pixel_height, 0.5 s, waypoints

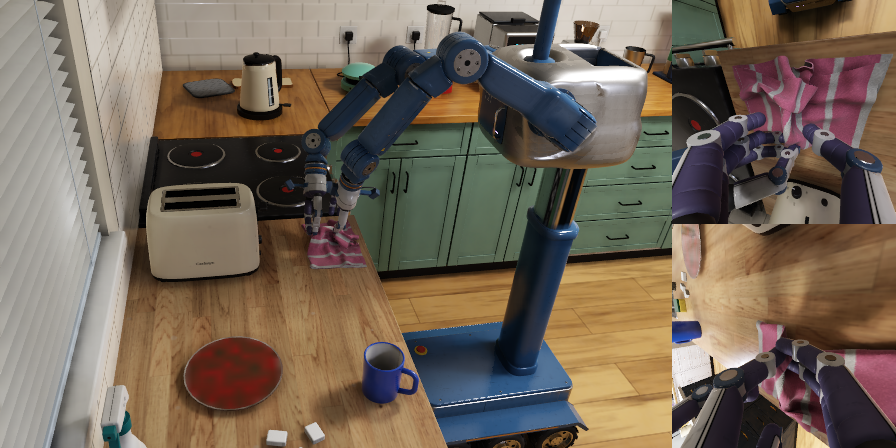R -17 878 1325, 1 77 -64, -24 63 74, 0, tips 0 -6 146, 12 -1 146, -12 7 148. L 42 845 1327, -19 93 31, 6 33 -94, 40, tips 0 29 146, 12 -28 147, -12 -28 147. Camera 931, 3 54 84, 100 -5 0

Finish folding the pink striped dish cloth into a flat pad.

R313228053500500500500t500514493i500491495m500486494 L336218090499500499501t500500500i500500500m500500500
